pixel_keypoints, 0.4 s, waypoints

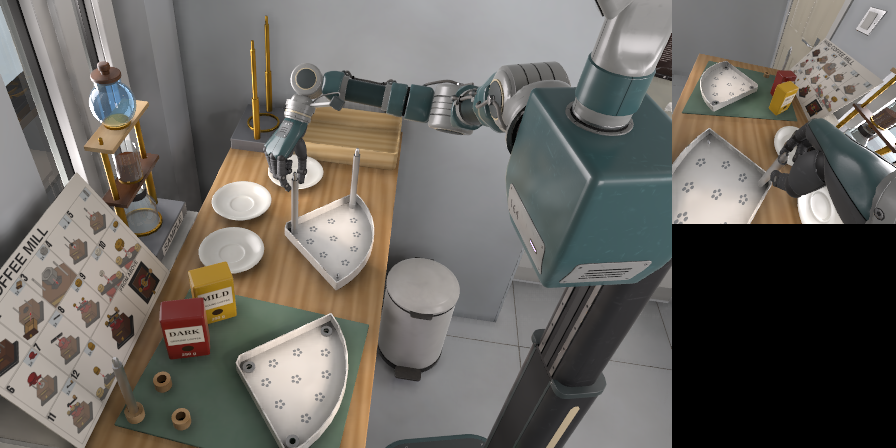R -94 -94 1293, 13 83 53, -67 47 -57, 12, tips 16 27 125, 15 66 125, 7 43 74, -10 40 66, -21 39 59. Base. Camera 993, 5 -73 -69

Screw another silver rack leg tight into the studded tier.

R449363500462434498455440502t499508499i500493500m500500500r500500500l500500499 B500500500
